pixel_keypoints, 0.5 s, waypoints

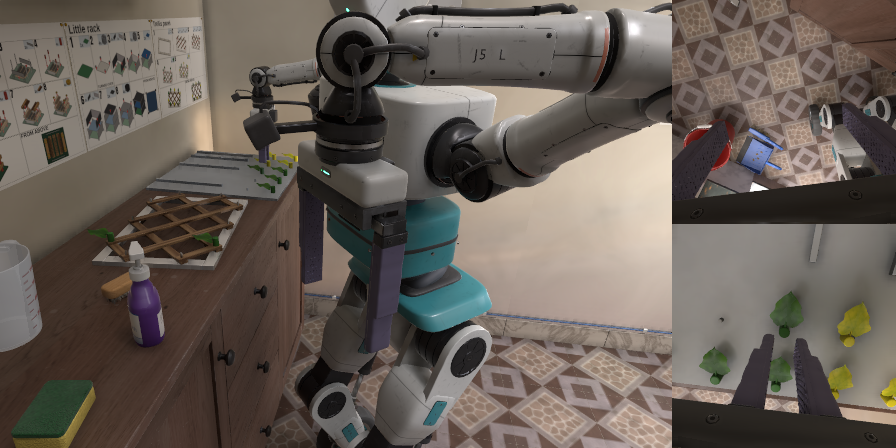R -240 -221 1560, -4 91 42, 13 -41 90, 23. L 6 85 512, -4 91 42, -50 -38 78, 128. Base. Camera 529, 4 -91 -42

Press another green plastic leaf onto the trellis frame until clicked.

R427364510426419510429414510 L509462500 B500500500
